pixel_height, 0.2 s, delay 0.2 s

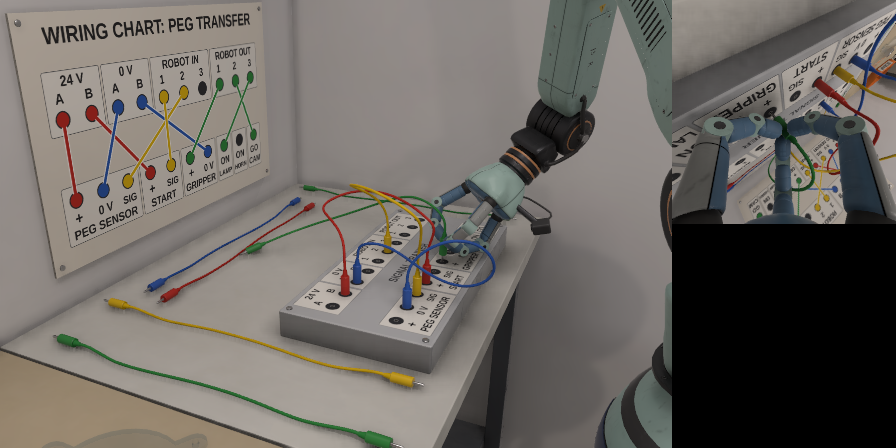R 161 368 869, -69 69 -20, -64 -72 -26, 9, tips 0 -11 131, 12 6 132, -12 5 132. Base. Camera 436, 0 36 93, 100 1 0

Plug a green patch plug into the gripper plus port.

R442247062503500493491t500503498i492497495m508497495
